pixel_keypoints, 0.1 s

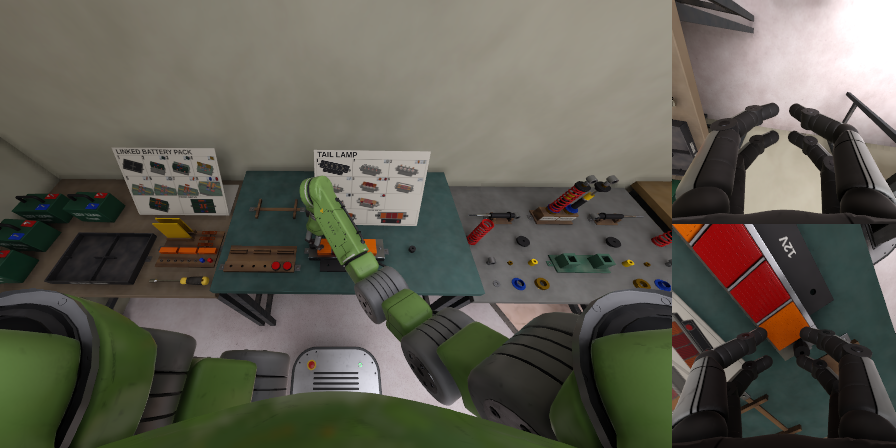R -51 51 835, 0 55 84, -56 69 -45, 35, tips 19 -26 146, 18 26 146, -18 23 146, -18 -22 146. L -587 388 575, -15 54 83, 14 84 -52, 10, tips 18 13 146, 18 -13 146, -18 -13 146, -18 13 146. Base. Head 0 57. Camera 818, 0 -54 -84

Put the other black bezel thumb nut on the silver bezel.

R503491501510511500496527502t500500500i500500501m500502501r500497501 L224733499263739503267722496t500500500i500500500m500501500r500500500 B500500500 E500499
